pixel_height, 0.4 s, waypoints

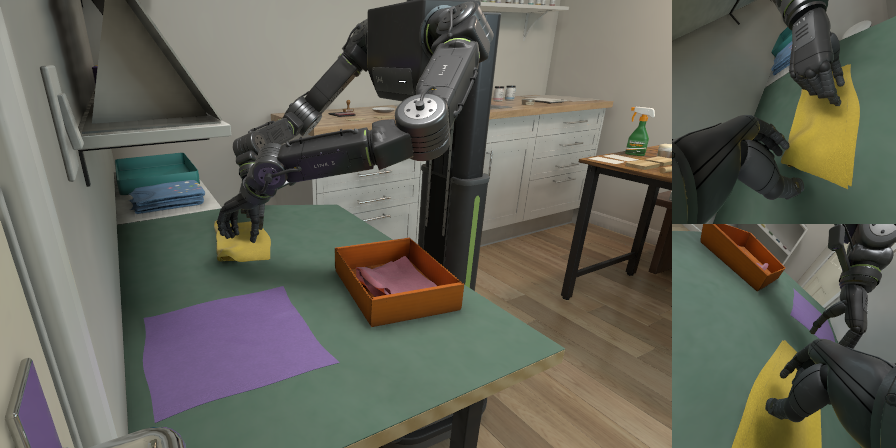R -198 392 1007, 0 100 -2, 17 -2 -98, 19, tips 13 18 104, 13 61 105, 5 36 62, -8 34 56, -18 32 50. L -210 367 869, -5 100 2, 85 5 -52, 40, tips 12 -14 105, 18 -66 105, 3 -66 105, -10 -66 102, -23 -67 92. Base. Camera 435, 0 37 93, 100 1 0

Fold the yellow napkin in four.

R264229022501487500501t500500500i500500500m500500500r500500500l500500500 L247232073500518499499t500500500i500499500m500500500r500500500l500500500 B500500500
